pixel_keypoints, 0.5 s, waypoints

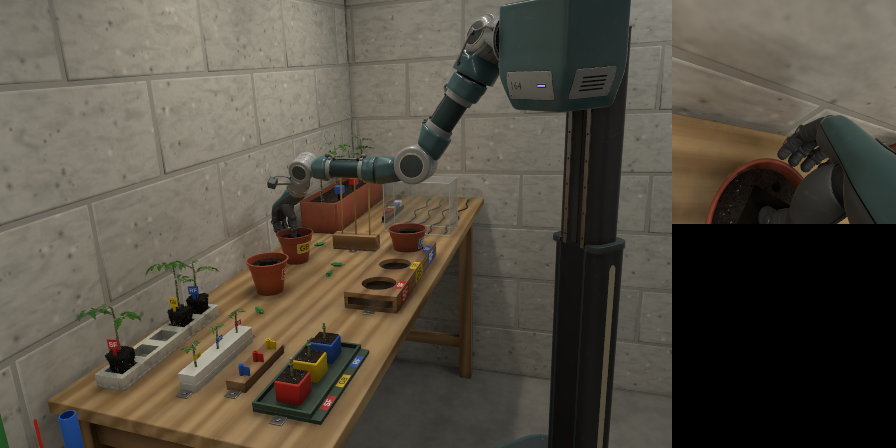R -147 27 1658, 11 97 20, -67 -8 74, 52, tips 15 13 124, 21 80 126, 4 81 126, -12 81 121, -28 83 109. Base. Camera 549, -6 -96 -27

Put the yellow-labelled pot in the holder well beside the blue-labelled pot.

R446466504457525506445522502t500501500i500500500r500500500
